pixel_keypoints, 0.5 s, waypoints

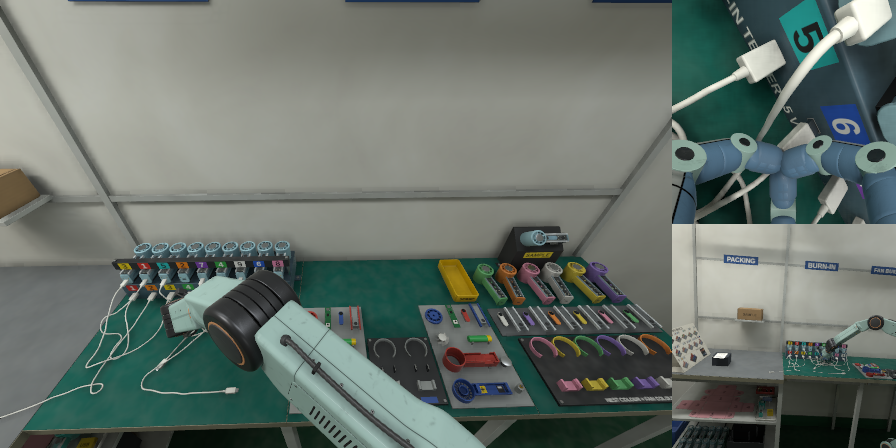R -362 250 847, -3 15 99, 83 -55 11, 0, tips 0 -9 133, 5 3 131, -9 4 133. Base. Camera 731, 0 -81 -59

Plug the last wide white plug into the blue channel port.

R374613516388609513393604514t500512491i488493490m515492487 B500500500
